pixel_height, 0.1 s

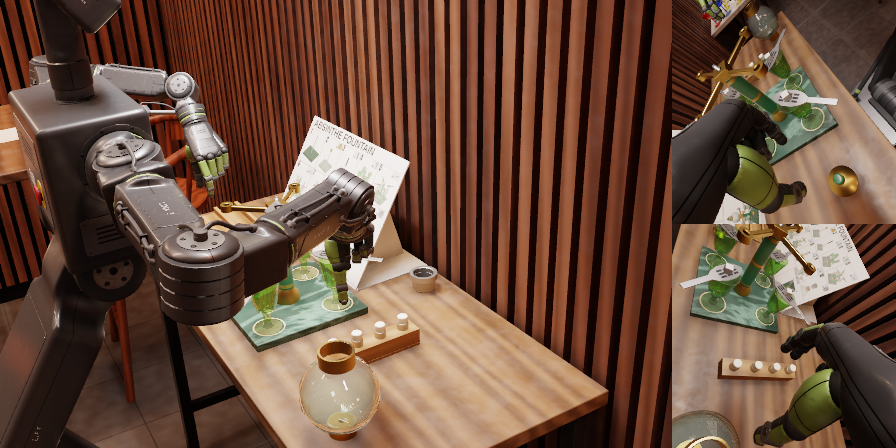R -33 622 1097, 0 100 2, -1 -2 100, 88, tips 15 -4 124, 23 98 126, 6 98 126, -10 41 66, -21 40 59. L -335 644 1586, 0 100 0, -49 0 87, 30, tips 15 -16 125, 15 -78 126, 7 -44 74, -10 -40 66, -21 -39 60. Base. Camera 858, -3 43 90, 100 7 0

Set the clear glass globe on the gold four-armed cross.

R336306217499483500501t500500500i500500500m500499500r500500500l500500500 L204186215t500500500i500500500m500500500r500500500l501500499 B500500500
